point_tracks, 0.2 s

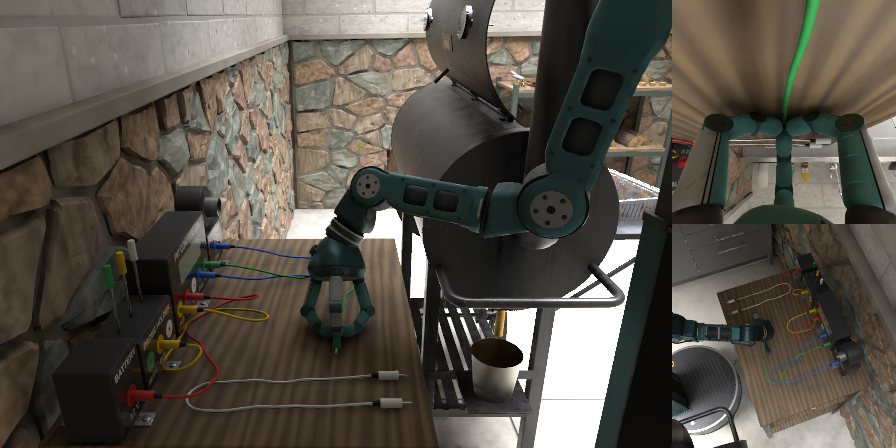R 2 177 816, 0 97 -24, 85 -13 -51, 7, tips 0 -11 137, 11 6 136, -10 6 136. Base. Camera 1354, -2 -93 -37
0: (336.0, 260.8, 0.845)
1: (328.8, 337.2, 0.823)
2: (343.4, 336.9, 0.809)
3: (0.000, -0.011, 0.137)
4: (0.011, 0.006, 0.136)
5: (-0.010, 0.006, 0.136)
base: (0.000, 0.000, 0.000)

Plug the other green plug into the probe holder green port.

0: (336.0, 261.8, 0.845)
1: (330.6, 338.1, 0.821)
2: (341.5, 337.9, 0.811)
3: (0.000, -0.008, 0.136)
4: (0.007, 0.004, 0.135)
5: (-0.006, 0.004, 0.135)
base: (0.000, 0.000, 0.001)
